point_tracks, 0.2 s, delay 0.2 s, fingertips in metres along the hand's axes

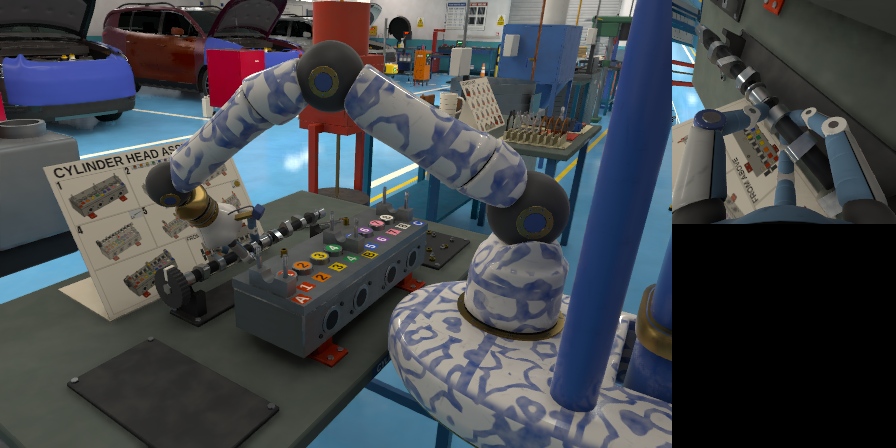R -180 52 1014, 37 47 80, -42 86 -30, 21, tips 0 -26 143, 9 10 146, -12 11 146. Base. Camera 507, 2 -93 -37
0: (213.9, 221.0, 0.918)
1: (252.0, 239.7, 1.020)
2: (242.4, 257.2, 1.008)
3 thumb: (0.000, -0.026, 0.143)
4 index: (0.009, 0.010, 0.146)
5 middle: (-0.012, 0.011, 0.146)
base: (0.000, 0.000, 0.000)

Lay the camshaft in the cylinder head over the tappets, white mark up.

0: (213.7, 216.9, 0.914)
1: (253.5, 233.5, 1.018)
2: (240.6, 256.7, 1.002)
3 thumb: (0.000, 0.006, 0.124)
4 index: (-0.030, -0.017, 0.099)
5 middle: (0.030, -0.018, 0.099)
